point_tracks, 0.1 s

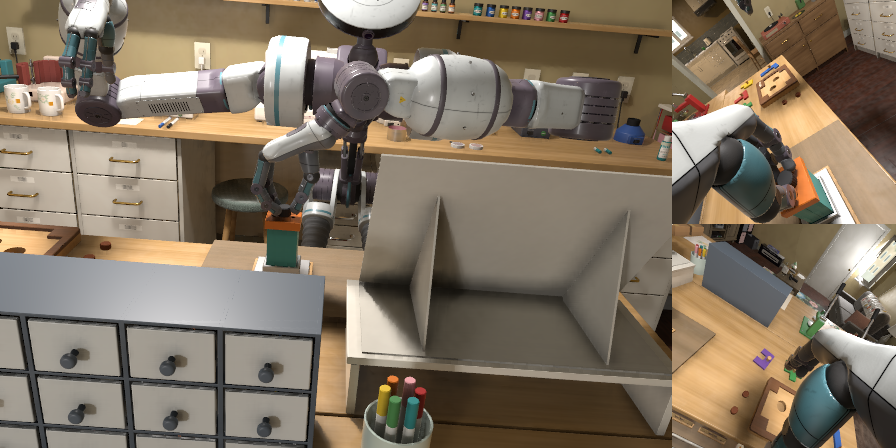R -477 -283 1130, -8 91 40, -3 40 -92, 119, tips 21 -13 152, 30 130 154, 6 130 155. L -92 -36 1049, -8 92 39, 100 7 4, 14, tips 21 -41 152, 35 -76 154, 9 -75 153. Base. Camera 554, 8 -91 -40
0: (89.1, 16.6, 1.083)
1: (108.9, 75.0, 1.194)
2: (79.3, 86.7, 1.067)
3: (0.021, -0.013, 0.152)
4: (0.030, 0.130, 0.154)
5: (0.006, 0.130, 0.155)
10: (288.3, 139.9, 1.003)
11: (294.4, 203.9, 1.050)
12: (275.8, 202.6, 1.048)
13: (0.021, -0.041, 0.152)
14: (0.035, -0.076, 0.154)
15: (0.009, -0.075, 0.153)
base: (0.000, 0.000, 0.000)

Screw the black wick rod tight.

0: (89.1, 16.6, 1.083)
1: (108.8, 75.0, 1.194)
2: (79.4, 86.7, 1.067)
10: (287.7, 140.0, 1.001)
11: (289.8, 204.3, 1.046)
12: (279.6, 202.2, 1.051)
13: (0.024, -0.062, 0.145)
14: (0.032, -0.064, 0.150)
15: (0.008, -0.066, 0.150)
